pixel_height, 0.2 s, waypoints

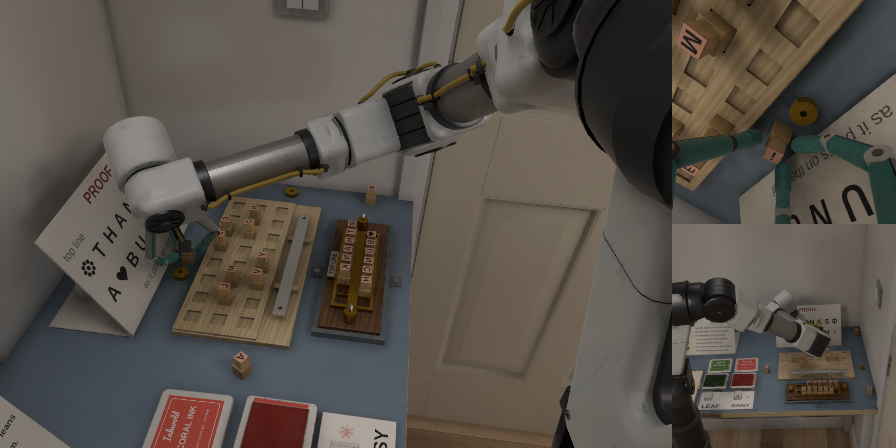R -234 660 712, -4 91 41, -100 -2 -4, 26, tips 0 -29 199, 13 8 199, -13 7 199. Base. Camera 691, 3 64 77, 100 -5 0

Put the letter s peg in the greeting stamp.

R180247031500500500497t500503500i499500500m502500500 B500500500
